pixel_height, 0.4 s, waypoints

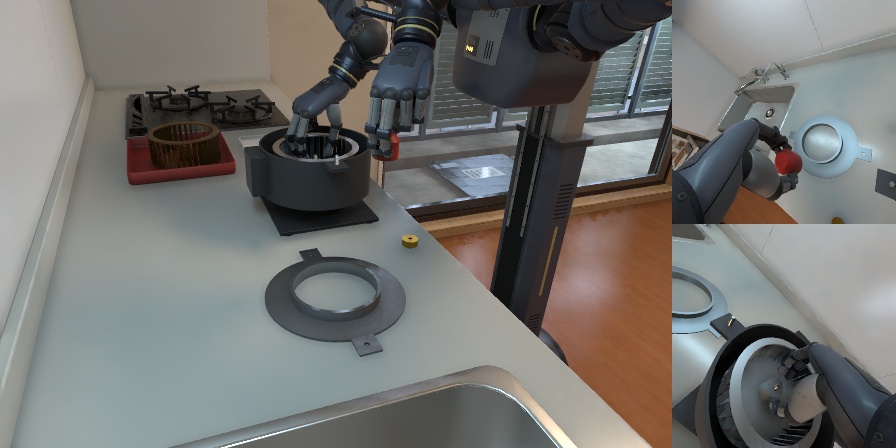R -32 336 920, -4 100 1, -88 -3 -48, 36, tips 16 21 124, 24 73 125, 6 71 125, -10 43 57, -22 41 52. L 76 243 702, 0 100 0, 36 0 93, 29, tips 15 -23 124, 24 -68 125, 7 -68 125, -10 -43 56, -22 -42 51. Base. Camera 454, 1 47 88, 100 -2 0

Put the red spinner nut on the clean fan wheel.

R316114184499499499511t500495500i500505500m501506500r500500507l501498507 L386143212500500500485t501478494i498511497m499511496r500500500l500500501 B500500500
